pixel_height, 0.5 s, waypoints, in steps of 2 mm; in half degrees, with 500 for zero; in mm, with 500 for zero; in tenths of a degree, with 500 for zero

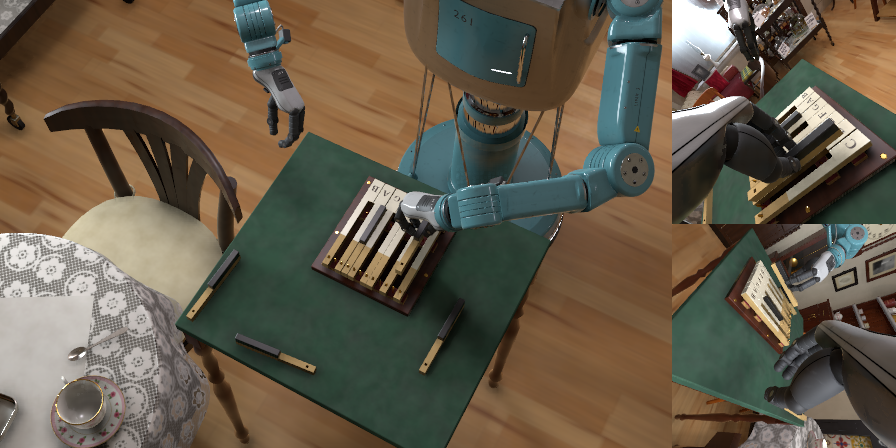R -170 1484 1031, -23 91 -34, 66 -11 -74, 22, tips 15 28 124, 21 65 125, 4 65 125. L 93 1510 831, -1 100 2, 87 1 -50, 7, tips 15 -35 124, 22 -57 126, 4 -57 126. Base. Camera 2406, -4 87 49, 100 4 0

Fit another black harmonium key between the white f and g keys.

R280133461501500499500t500500500i500500500m500500500 L379228443501501502493t500485495i499507497m500506497 B501500500
